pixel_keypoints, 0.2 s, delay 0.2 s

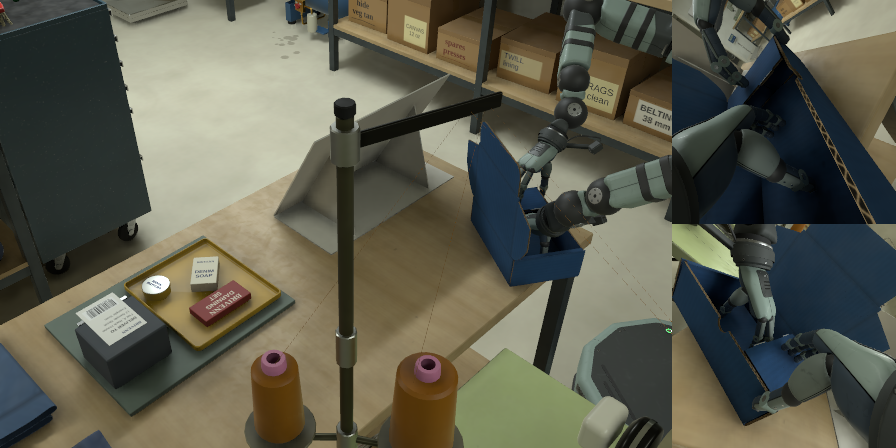R 427 -63 1564, -9 91 40, -82 16 -55, 74, tips 12 -3 105, 18 82 105, 3 86 105, -11 82 102. L 412 53 1514, -2 79 62, 43 56 -71, 79, tips 10 7 104, 17 -83 105, 3 -87 104, -11 -84 102. Base. Camera 1808, -1 -79 -61

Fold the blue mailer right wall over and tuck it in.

R702386497703450508677469503t501494499i499506499m500507500r500508500 L700483508704568510679534503t502486502i500507501m500504501r500501500
